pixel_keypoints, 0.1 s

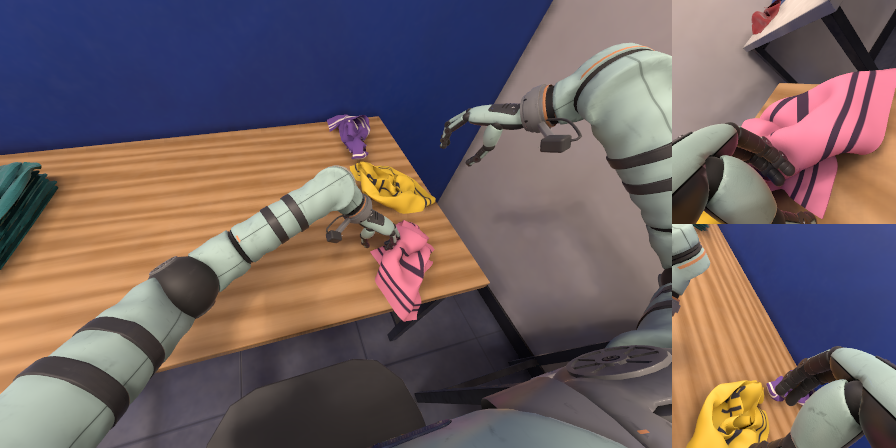R 238 -141 459, -16 49 86, -69 -68 26, 46, tips 12 10 105, 18 68 105, 3 69 105. L 98 51 566, 3 60 80, -100 -2 6, 34, tips 12 -16 104, 18 -63 105, 4 -63 105. Base. Head -15 45. Camera 1339, 4 -60 -80

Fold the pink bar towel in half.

R667302500t500500500i500500500m500500500 L545483500526530500552530500t500500500i500500499m500500500 B500500500 E501500
